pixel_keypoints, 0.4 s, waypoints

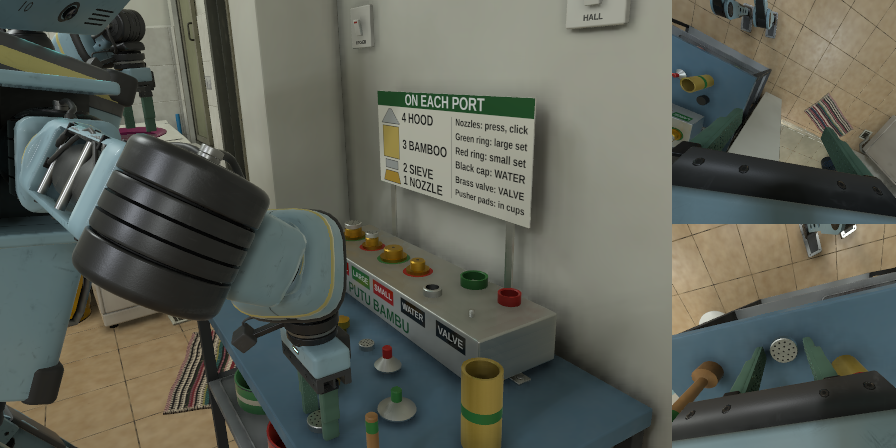R -21 253 695, 7 95 30, -45 -23 86, 53. L -441 -224 1186, 7 95 31, -66 -19 73, 110. Base. Camera 463, -7 -95 -30

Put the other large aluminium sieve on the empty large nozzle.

R476663500490798518476770483 L295268500 B500500500
